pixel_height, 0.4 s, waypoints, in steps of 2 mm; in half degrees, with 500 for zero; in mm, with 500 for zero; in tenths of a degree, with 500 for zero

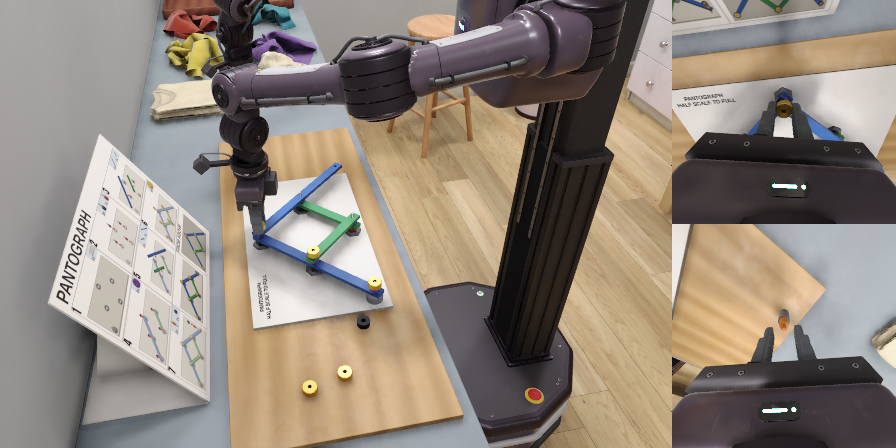R -243 657 1244, 0 100 0, -77 0 63, 29. L -174 686 847, 0 100 0, 2 0 100, 22. Base. Camera 1541, -2 63 77, 100 3 0

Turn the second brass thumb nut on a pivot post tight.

R246113442 L258222428500596500478 B500500500
